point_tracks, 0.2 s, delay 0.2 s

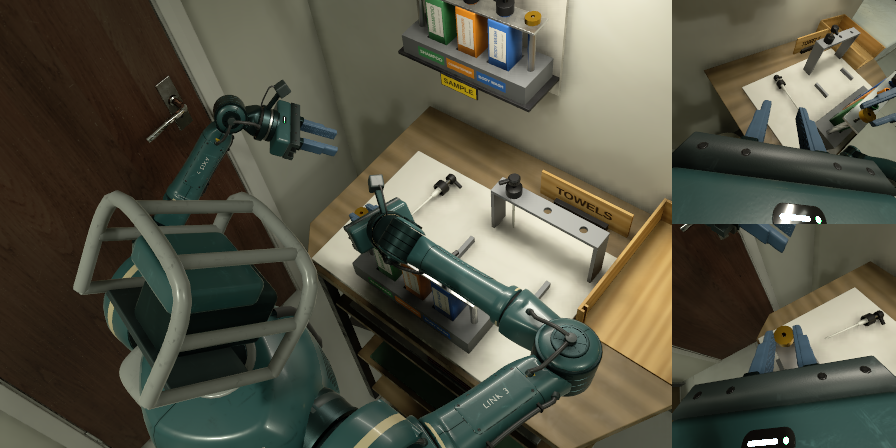R 51 -18 1254, -26 -21 94, 86 -49 13, 25. L -12 -166 1339, 92 21 34, 3 81 -59, 36. Base. Camera 1203, -20 -57 -80
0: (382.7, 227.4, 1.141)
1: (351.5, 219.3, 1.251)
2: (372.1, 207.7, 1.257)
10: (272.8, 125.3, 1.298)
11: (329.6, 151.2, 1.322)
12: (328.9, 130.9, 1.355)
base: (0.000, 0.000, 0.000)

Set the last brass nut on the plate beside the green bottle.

0: (383.6, 229.8, 1.146)
1: (354.2, 220.2, 1.256)
2: (371.1, 210.6, 1.261)
